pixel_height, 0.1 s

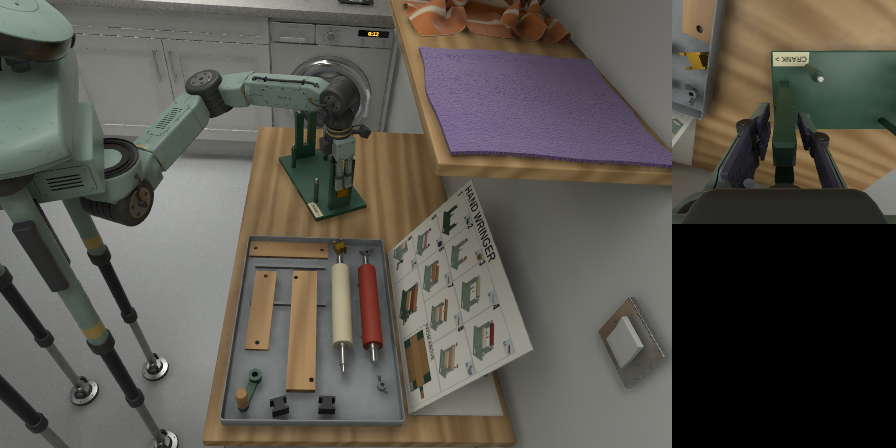R 61 767 933, 8 100 3, -42 0 91, 35. Base. Camera 890, 5 71 70, 100 -7 0

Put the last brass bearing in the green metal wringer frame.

R340164167500500500500 B500500500
